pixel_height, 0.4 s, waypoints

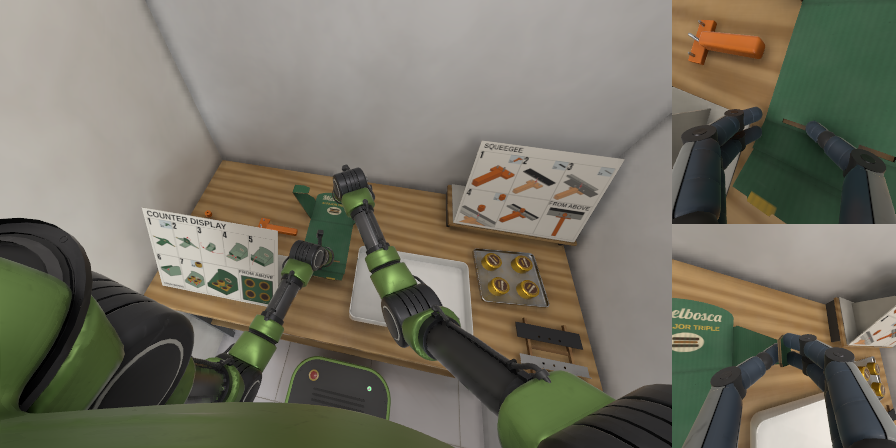R 99 733 577, 54 69 48, 82 -55 -15, 0, tips 0 -7 145, 12 7 146, -12 8 146. L -93 891 425, -35 83 43, 93 36 6, 48, tips 0 33 145, 12 -32 147, -12 -32 147. Base. Head 12 58. Camera 922, 0 85 53, 100 0 0

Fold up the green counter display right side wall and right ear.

R368202147499492453501t500516492i500488494m500487495 L309255026499500501510t500509501i500500500m500500500 B500500500
